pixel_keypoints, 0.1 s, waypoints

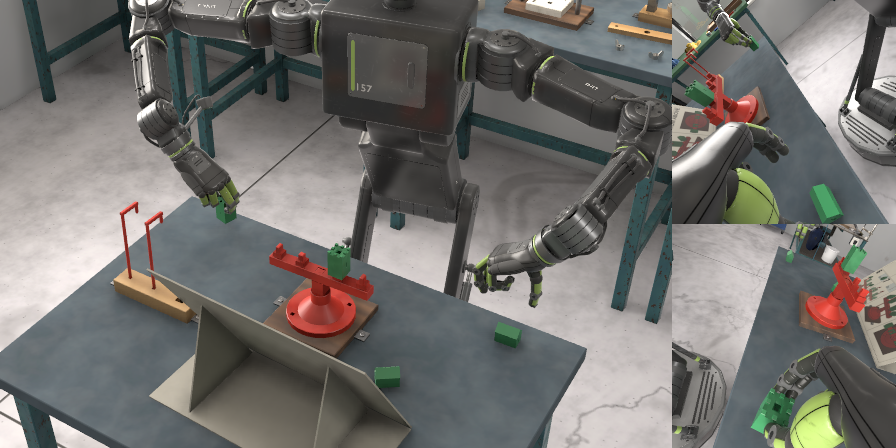R -232 -46 2113, 20 65 73, 70 43 -57, 25, tips 15 25 124, 24 65 125, 7 64 125, -10 42 56, -22 42 51. L 310 122 1817, 1 79 62, 86 30 -40, 75, tips 15 -2 124, 24 -92 126, 6 -92 125, -10 -40 66, -21 -39 59. Base. Camera 1327, -1 -79 -61

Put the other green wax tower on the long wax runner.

R384386459400446457406458458t502520495i499490497m499490496r500500501l500500500 L677522500695612500649588499t500500500i500499500m500501500r500500500l500500500 B500500500
